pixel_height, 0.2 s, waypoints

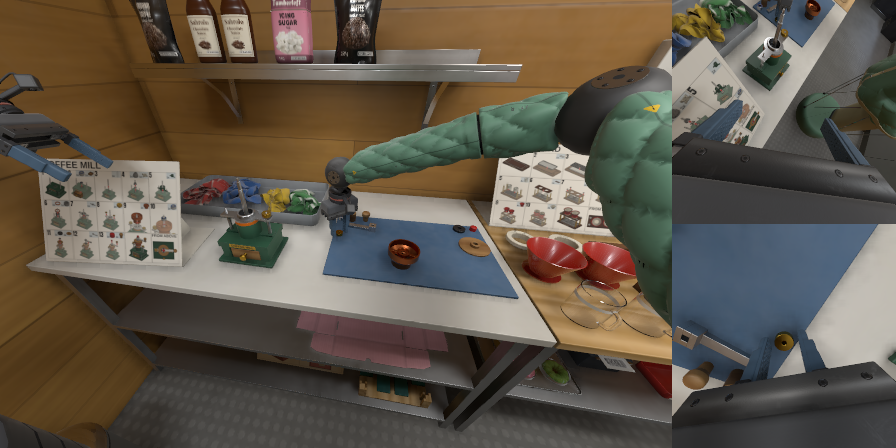R 13 458 608, 0 100 0, -84 0 -53, 38. L -523 175 450, 69 72 4, 21 -15 -96, 110. Camera 486, 0 58 82, 100 0 0

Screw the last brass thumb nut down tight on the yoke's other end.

R338230028500500500475 L084166311
